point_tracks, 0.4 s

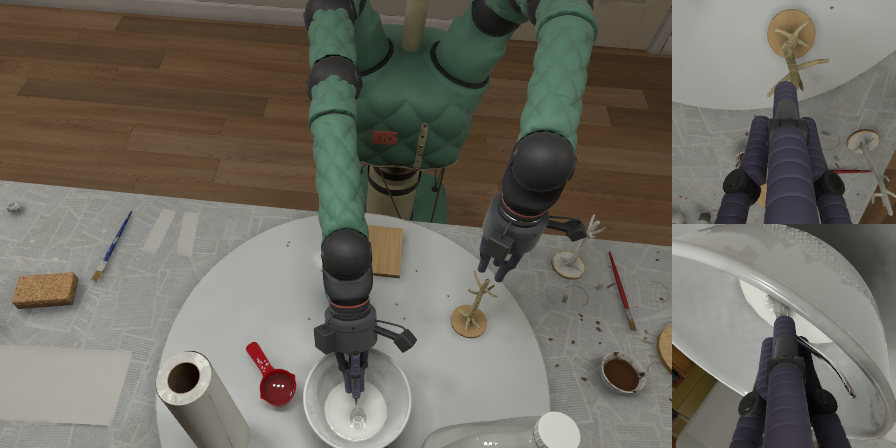R 32 275 911, 7 94 34, -11 -33 94, 8. L 259 70 887, -2 62 79, -40 -73 56, 22. Camera 966, 1 -59 -81
0: (350.1, 323.9, 0.870)
1: (355.4, 391.6, 0.898)
2: (353.0, 381.3, 0.924)
10: (513.9, 220.4, 0.793)
11: (486.0, 256.2, 0.899)
12: (500.3, 275.9, 0.876)

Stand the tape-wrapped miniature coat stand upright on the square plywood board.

0: (350.5, 324.4, 0.872)
1: (356.3, 393.9, 0.895)
2: (352.9, 379.7, 0.932)
10: (513.3, 222.8, 0.802)
11: (487.1, 255.4, 0.911)
12: (501.0, 275.2, 0.888)
